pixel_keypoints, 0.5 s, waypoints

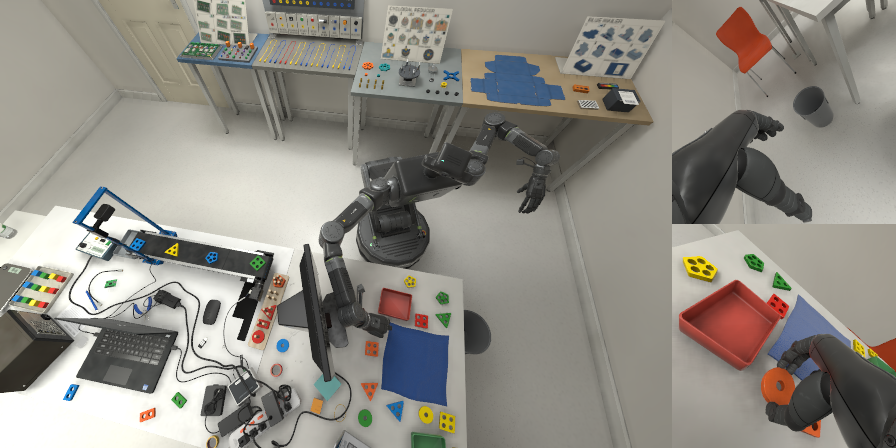R 163 405 1038, 3 47 88, 98 17 -12, 45, tips 15 16 124, 24 77 125, 6 77 125, -10 41 57, -22 40 52. L 909 -114 1260, 4 47 88, 21 -86 46, 96, tips 15 12 123, 21 -106 124, 4 -106 125, -13 -107 122, -28 -104 102. Base. Camera 1163, -3 -47 -88

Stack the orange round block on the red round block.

R546627471537628477549640471t500516497i499492499m500492498r500502499l500501499 L698442500681450500683479500 B500500500
